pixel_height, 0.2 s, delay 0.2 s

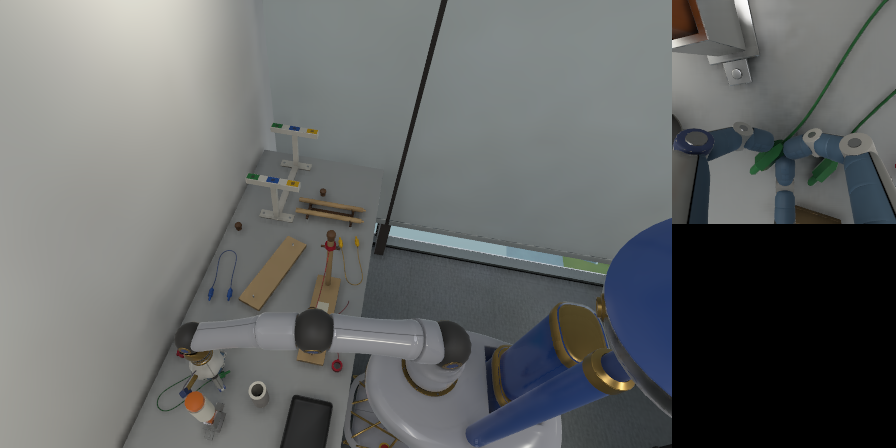R -295 1151 320, 6 99 -9, -63 11 77, 10, tips 0 -19 133, 6 5 131, -10 7 130. Base. Camera 1175, 4 78 62, 100 -5 0

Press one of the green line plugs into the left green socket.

R204362107487508509490t500505497i498495498m501497499 B500500500
